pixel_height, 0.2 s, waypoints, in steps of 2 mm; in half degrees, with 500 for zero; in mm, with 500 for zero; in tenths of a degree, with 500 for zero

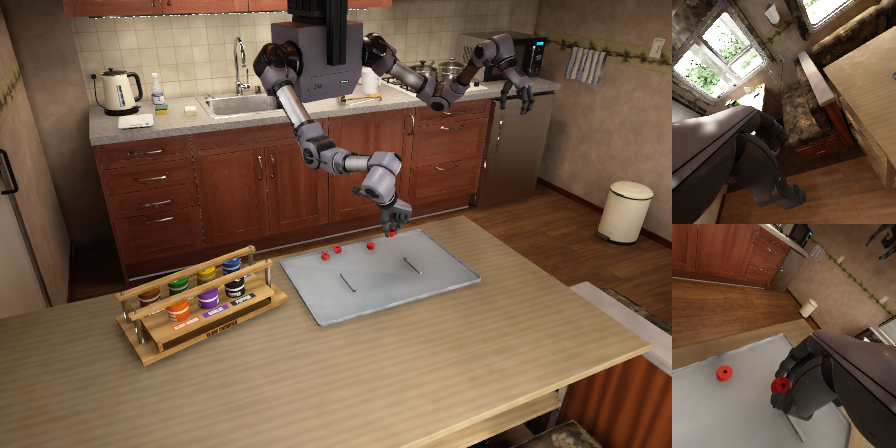R 173 729 1299, 0 100 0, 64 0 77, 18, tips 15 30 124, 22 62 126, 5 63 125, -12 42 56, -28 40 51. L 633 459 1710, 0 100 0, -64 0 77, 66, tips 15 -6 125, 24 -88 125, 5 -87 126, -11 -40 66, -27 -38 59. Base. Camera 1673, 0 48 88, 100 -1 0

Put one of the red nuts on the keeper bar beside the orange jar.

R385231483500506500485t502522493i499488496m500489495r500499500l500500501 L513107607500500500500t500500500i500499500m500500499r500500499l500500500
